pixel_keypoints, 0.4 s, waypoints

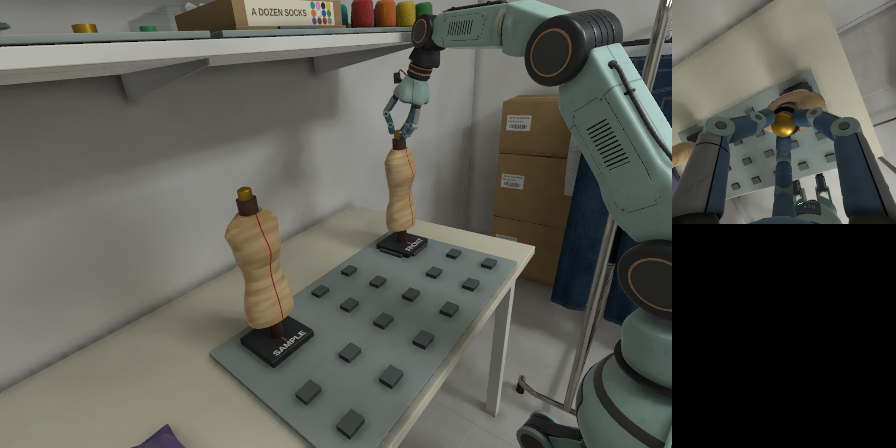R 178 -260 982, -19 76 63, 97 24 0, 22, tips 0 -20 146, 16 9 145, -17 9 145. Base. Camera 569, -10 -90 -41

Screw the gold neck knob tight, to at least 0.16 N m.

R576297500556355514568367486t500498500i502501500m499501500 B500501500
